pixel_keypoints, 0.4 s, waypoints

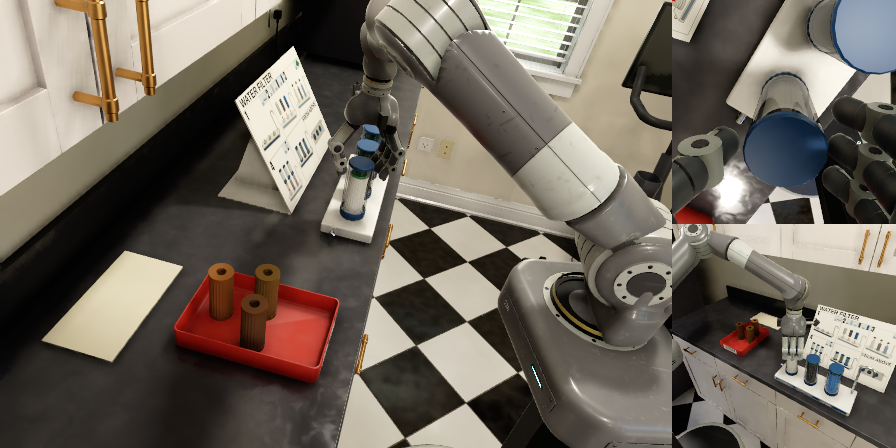R 57 -132 1113, -14 79 60, 94 -8 33, 66, tips 0 -46 176, 30 43 178, 0 43 178, -30 43 178. Camera 1640, 14 -79 -60

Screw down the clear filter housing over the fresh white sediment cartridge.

R534337500517422486531399514t500500500i500500500m500500500r500501500
